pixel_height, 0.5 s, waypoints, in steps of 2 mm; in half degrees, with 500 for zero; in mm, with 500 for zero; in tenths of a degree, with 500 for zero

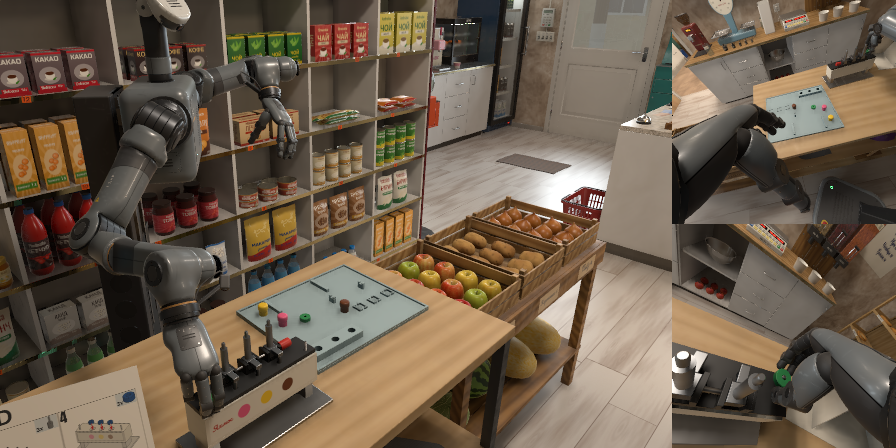R -216 621 704, 0 100 1, 45 1 -89, 27, tips 16 25 123, 25 68 125, 6 68 124, -13 42 58. L -194 396 1466, -34 92 -18, -80 -19 57, 96, tips 17 13 122, 29 -106 123, 6 -107 125, -18 -107 121. Base. Camera 1616, 0 40 92, 100 0 0

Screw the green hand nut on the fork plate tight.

R206398498501375499493t501504500i500496500m500497500r500499508 L266146610 B500500500
